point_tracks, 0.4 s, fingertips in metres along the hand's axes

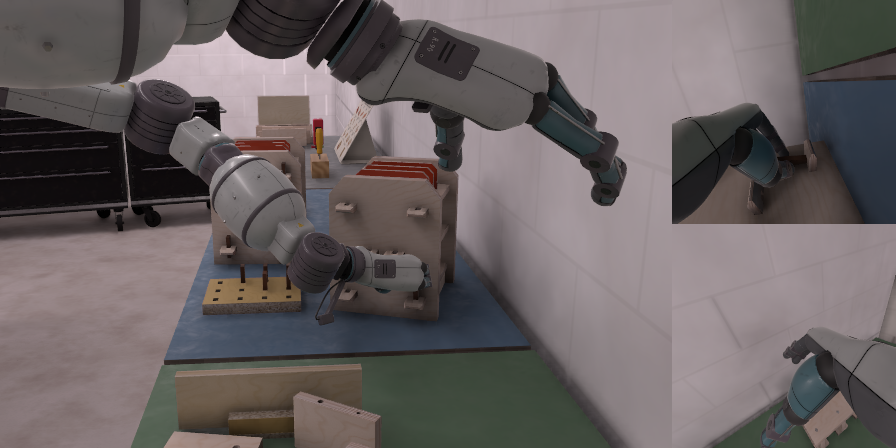R 160 -51 592, 45 54 71, 77 16 -61, 119, tips 21 -14 152, 34 129 154, 9 130 155. L 155 112 1369, 37 14 92, -93 8 37, 0, tips 24 -45 153, 25 -73 155, 9 -56 79. Base. Camera 565, -1 -96 -26
0: (479.1, 64.8, 0.507)
1: (450.3, 155.4, 0.635)
2: (602.9, 173.1, 0.549)
3 thumb: (0.021, -0.014, 0.152)
4 index: (0.034, 0.129, 0.154)
5 middle: (0.009, 0.130, 0.155)
10: (395.1, 274.9, 1.259)
11: (408.0, 279.6, 1.373)
12: (417.8, 279.1, 1.366)
13 thumb: (0.024, -0.045, 0.153)
14 index: (0.025, -0.073, 0.155)
15 middle: (0.009, -0.056, 0.079)
base: (0.000, 0.000, 0.000)

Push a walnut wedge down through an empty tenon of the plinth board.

0: (479.2, 65.2, 0.507)
1: (450.4, 155.7, 0.635)
2: (602.9, 173.5, 0.549)
4 index: (0.034, 0.130, 0.154)
10: (395.1, 273.7, 1.259)
11: (407.1, 278.6, 1.373)
12: (418.6, 278.0, 1.364)
13 thumb: (0.023, -0.041, 0.153)
14 index: (0.024, -0.075, 0.155)
15 middle: (0.009, -0.054, 0.087)
